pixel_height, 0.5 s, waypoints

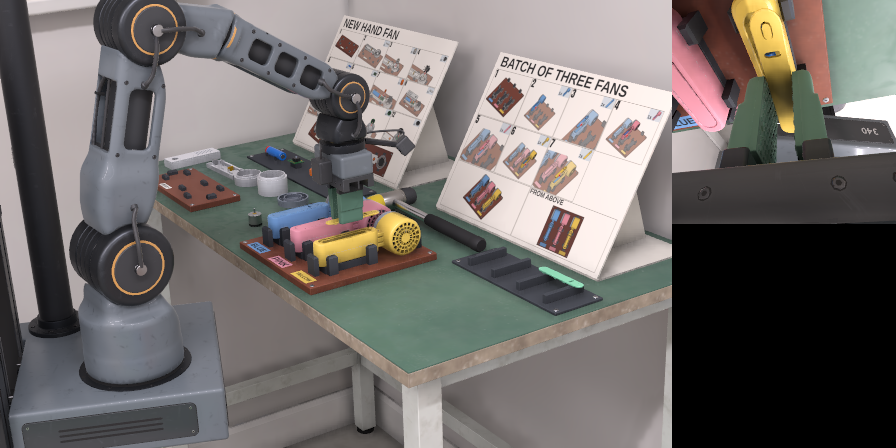R -16 584 1634, 1 100 1, 45 0 -89, 15. Base. Camera 688, -2 35 94, 100 6 0

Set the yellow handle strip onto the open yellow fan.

R337222086500493500497 B500500500
